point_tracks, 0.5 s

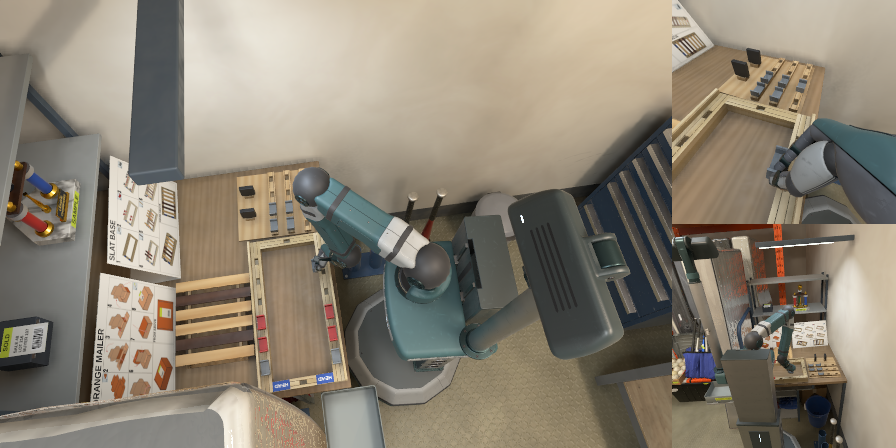R -67 153 1610, -43 67 61, -4 -69 72, 0, tips 15 37 124, 16 53 125, 7 44 65. Base. Camera 1640, -3 -40 -91
0: (330.7, 244.5, 1.538)
1: (316.3, 268.1, 1.603)
2: (316.2, 263.8, 1.618)
3: (0.015, 0.037, 0.124)
4: (0.016, 0.053, 0.125)
5: (0.007, 0.044, 0.065)
base: (0.000, 0.000, 0.000)

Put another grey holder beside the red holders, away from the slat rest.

0: (340.8, 263.4, 1.527)
1: (325.9, 288.4, 1.584)
2: (325.8, 284.3, 1.600)
3: (0.016, 0.041, 0.124)
4: (0.017, 0.048, 0.124)
5: (0.007, 0.044, 0.067)
